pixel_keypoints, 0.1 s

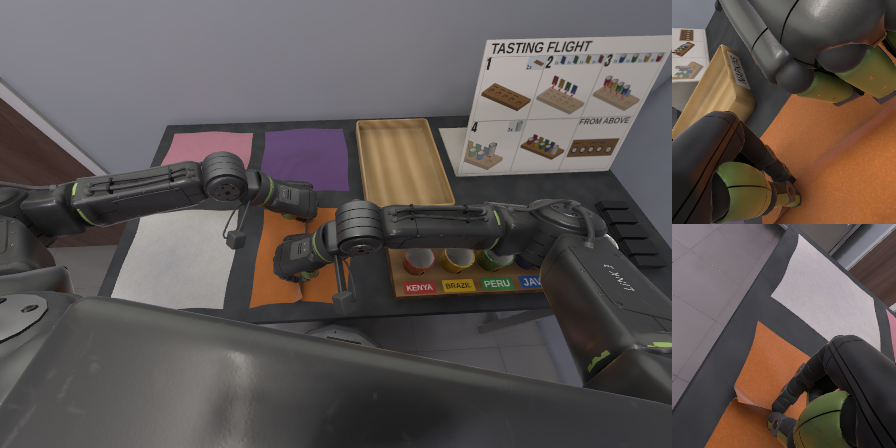R -76 112 528, -2 50 87, -100 -3 -1, 0, tips 15 41 122, 16 54 124, 7 45 63, -10 43 56, -22 42 51. L -73 -12 605, 3 26 97, -100 -1 4, 0, tips 15 -42 126, 16 -55 127, 7 -45 63, -10 -41 57, -22 -41 51. Base. Head 10 60. Camera 539, 0 -50 -87

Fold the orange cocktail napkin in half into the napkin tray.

R455546500t505533482i507468480m500500500r500500500l501499500 L459463491464489493472489493t503469486i505529486m500499498r499499498l500499499 B500500500 E500500
